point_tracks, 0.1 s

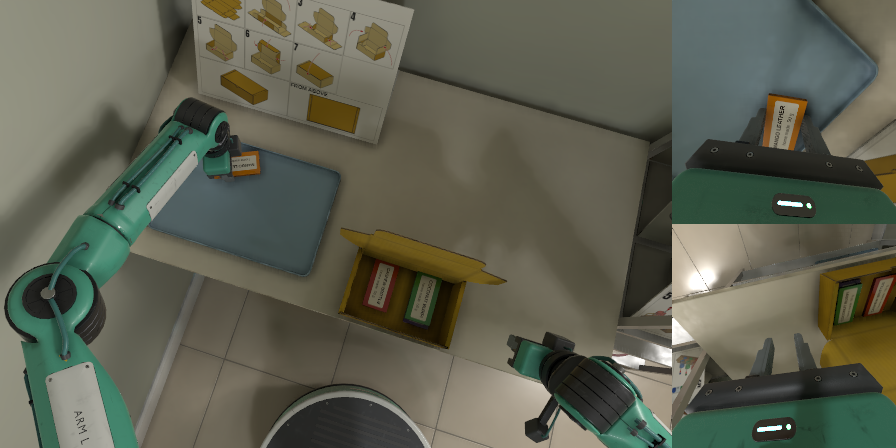R 326 211 811, -3 -4 100, -95 -31 -4, 30. L -233 -129 1012, 0 22 98, -11 -97 22, 51. Base. Camera 1798, 1 -22 -98
0: (558.3, 369.5, 0.691)
1: (537.0, 349.1, 0.812)
2: (509.8, 340.4, 0.810)
10: (212.8, 141.9, 0.895)
11: (226.0, 147.8, 1.019)
12: (227.9, 179.0, 1.004)
base: (0.000, 0.000, 0.000)

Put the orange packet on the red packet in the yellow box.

0: (558.2, 369.3, 0.691)
1: (536.9, 348.9, 0.812)
2: (509.7, 340.2, 0.810)
10: (212.7, 141.8, 0.895)
11: (226.0, 149.9, 1.019)
12: (227.6, 176.7, 1.006)
